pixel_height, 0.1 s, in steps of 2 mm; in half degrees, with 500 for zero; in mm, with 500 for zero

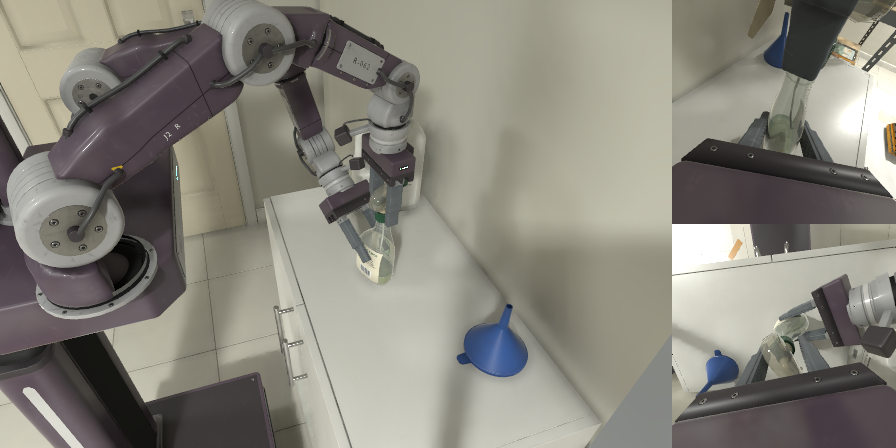R 78 537 687, -1 100 0, -40 -1 92, 50. L 67 655 702, 47 64 -61, -79 0 -61, 50. Camera 1529, -2 64 77, 100 3 0

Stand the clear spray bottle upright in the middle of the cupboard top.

R383210497500500499460 L375249437500500500490
